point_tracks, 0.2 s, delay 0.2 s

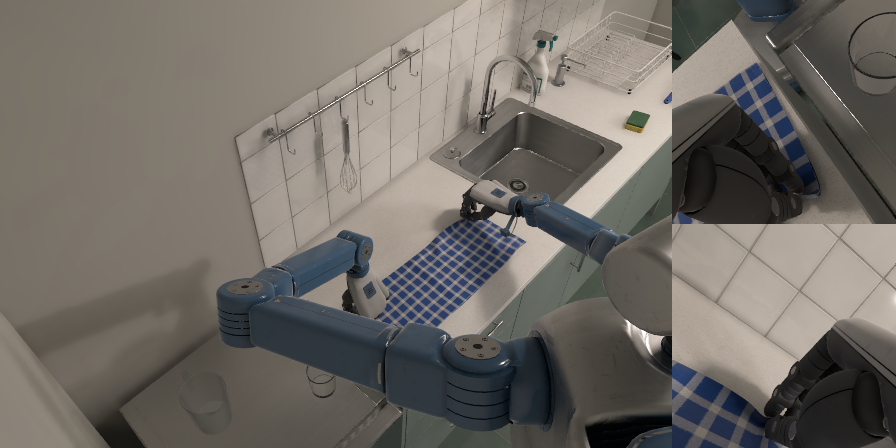R 441 -35 1941, -26 38 89, -61 -78 15, 0, tips 21 56 177, 31 74 179, 6 71 178, -17 69 173, -39 73 155. L 41 260 1686, -27 38 88, -63 -76 13, 0, tips 20 -56 177, 31 -74 179, 5 -71 178, -18 -70 172, -39 -73 155. Camera 1425, -6 -70 -72
0: (484.0, 197.5, 1.835)
1: (468.6, 214.8, 1.940)
2: (464.7, 210.2, 1.943)
3: (0.021, 0.056, 0.177)
4: (0.031, 0.074, 0.179)
5: (0.006, 0.071, 0.178)
6: (-0.017, 0.069, 0.173)
7: (-0.039, 0.073, 0.155)
10: (362.1, 301.7, 1.579)
11: (347.0, 309.7, 1.687)
12: (351.4, 315.0, 1.684)
13: (0.020, -0.056, 0.177)
14: (0.031, -0.074, 0.179)
15: (0.005, -0.071, 0.178)
16: (-0.018, -0.070, 0.172)
17: (-0.039, -0.073, 0.155)

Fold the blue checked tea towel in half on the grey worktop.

0: (484.0, 197.4, 1.832)
1: (470.1, 216.6, 1.936)
2: (463.1, 208.2, 1.942)
3: (0.022, 0.043, 0.177)
4: (0.029, 0.086, 0.178)
5: (0.006, 0.089, 0.178)
6: (-0.018, 0.091, 0.173)
7: (-0.039, 0.089, 0.156)
10: (362.1, 301.2, 1.579)
11: (340.2, 300.9, 1.690)
12: (358.1, 322.9, 1.679)
13: (0.021, -0.016, 0.177)
14: (0.030, -0.116, 0.180)
15: (0.005, -0.113, 0.179)
16: (-0.019, -0.117, 0.175)
17: (-0.043, -0.117, 0.157)
